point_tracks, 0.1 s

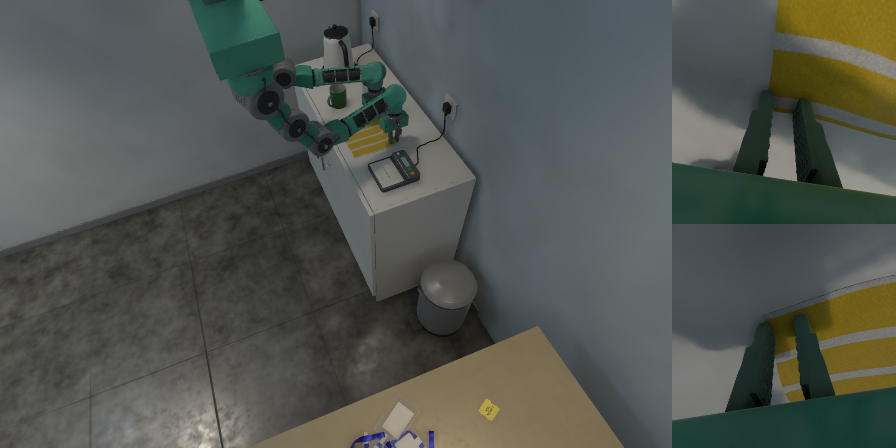R 253 -361 1767, 10 58 81, -92 36 -15, 20. L 184 -491 1868, 10 57 81, -92 36 -14, 20. Base. Camera 2047, -9 -58 -81
0: (393.3, 119.4, 1.670)
1: (396.8, 139.4, 1.770)
2: (388.5, 142.4, 1.764)
10: (374.3, 95.8, 1.771)
11: (370.8, 118.6, 1.865)
12: (378.6, 115.9, 1.871)
base: (0.000, 0.000, 0.000)

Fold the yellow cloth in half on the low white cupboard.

0: (392.7, 120.5, 1.674)
1: (396.2, 140.5, 1.774)
2: (387.9, 143.5, 1.768)
10: (373.9, 96.9, 1.774)
11: (370.4, 119.6, 1.869)
12: (378.2, 116.8, 1.875)
